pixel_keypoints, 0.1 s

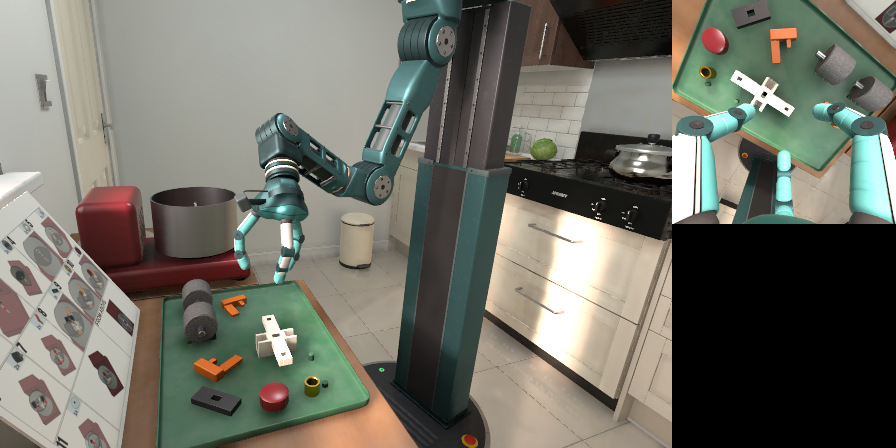R -116 77 709, -17 97 18, -44 -24 87, 76, tips 0 -47 152, 40 23 152, -40 23 153. Base. Camera 445, 4 -95 -31

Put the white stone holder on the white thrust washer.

R447503469455618485433582486t500499500i501500500m501500500 B500500500
